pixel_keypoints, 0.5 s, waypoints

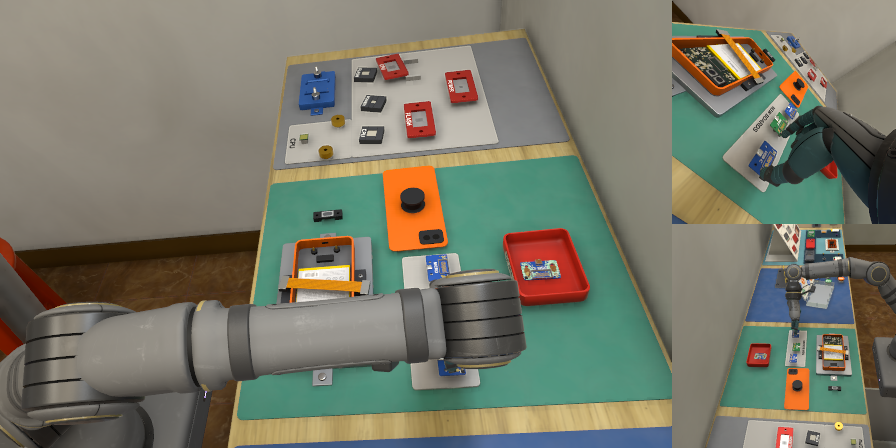R 124 127 652, 14 69 70, 2 -71 70, 33, tips 12 8 104, 12 71 106, 5 36 62. Camera 611, -14 -70 -70

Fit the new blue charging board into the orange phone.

R611600530614724530609669524t500500500i500500500m500500500
